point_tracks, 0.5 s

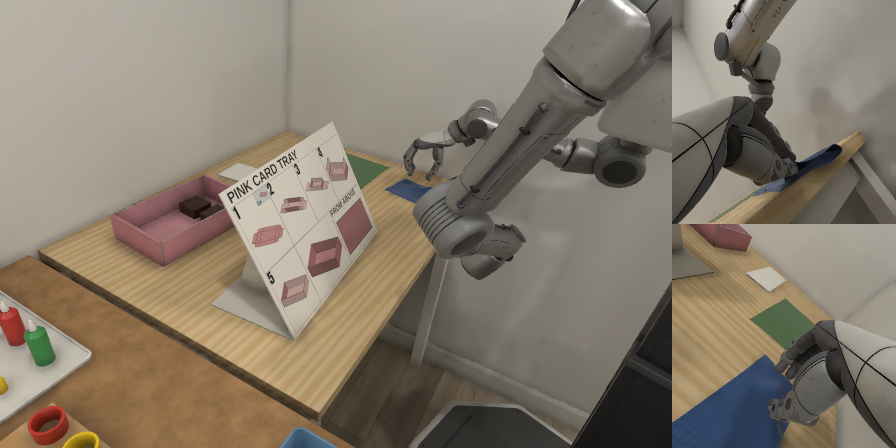R 246 -149 1307, -16 81 57, -91 -34 22, 36, tips 14 25 134, 25 76 135, 6 77 136, -11 78 131. L 334 -37 1224, -9 -6 99, -3 100 5, 0, tips 17 -41 135, 21 -55 136, 7 -53 136, -12 -52 131. Base. Camera 630, 7 -84 -54
0: (430.6, 134.5, 1.239)
1: (428.0, 175.2, 1.300)
2: (409.9, 169.2, 1.313)
3: (0.014, 0.025, 0.134)
4: (0.025, 0.076, 0.135)
5: (0.006, 0.077, 0.136)
6: (-0.011, 0.078, 0.131)
10: (474.0, 210.6, 1.105)
11: (456.3, 213.0, 1.225)
12: (456.6, 205.7, 1.224)
13: (0.017, -0.041, 0.135)
14: (0.021, -0.055, 0.136)
15: (0.007, -0.053, 0.136)
16: (-0.012, -0.052, 0.131)
base: (0.000, 0.000, 0.000)

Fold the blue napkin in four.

0: (470.0, 141.3, 1.212)
1: (454.2, 180.2, 1.283)
2: (435.5, 167.1, 1.289)
3: (0.013, 0.019, 0.134)
4: (0.025, 0.082, 0.135)
5: (0.006, 0.082, 0.135)
6: (-0.011, 0.083, 0.131)
10: (474.5, 210.5, 1.104)
11: (456.8, 213.0, 1.224)
12: (457.1, 205.7, 1.223)
13: (0.020, -0.067, 0.125)
14: (0.021, -0.040, 0.130)
15: (0.006, -0.044, 0.132)
